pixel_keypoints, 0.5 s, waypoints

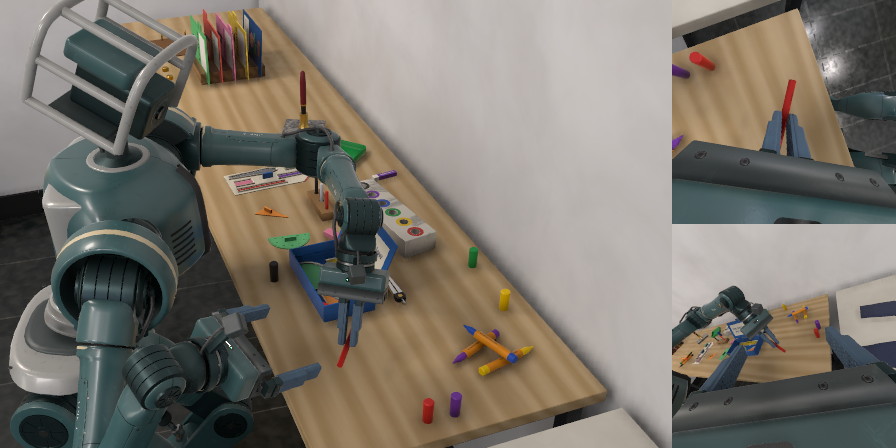R -70 160 1152, 70 -11 70, 61 60 -52, 110. L 21 192 1422, -9 98 19, -97 -13 21, 9. Base. Camera 1020, 0 -84 -54

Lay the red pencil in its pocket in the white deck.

R378702500 L518539486506642486517645487 B500500500
